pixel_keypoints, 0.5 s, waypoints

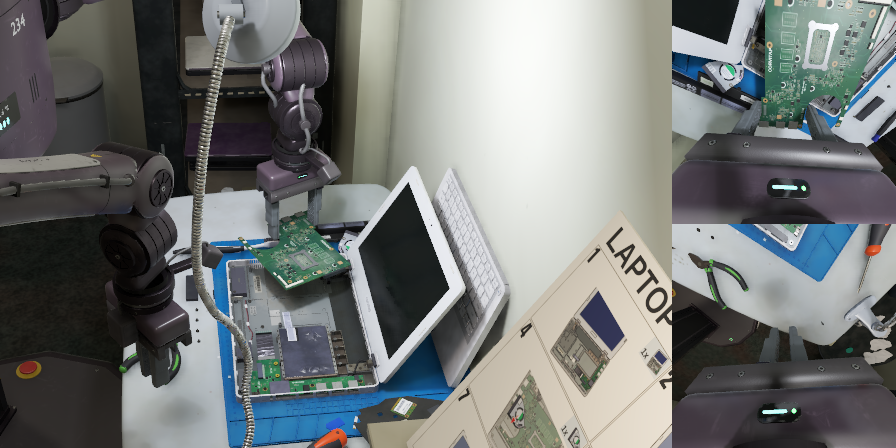R -226 183 1087, -4 81 59, 68 45 -57, 14. L -69 -1 1422, -4 80 59, -83 30 -46, 64. Base. Camera 916, 4 -81 -59

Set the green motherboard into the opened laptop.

R310609500 L467425479442524488490516472 B500500500
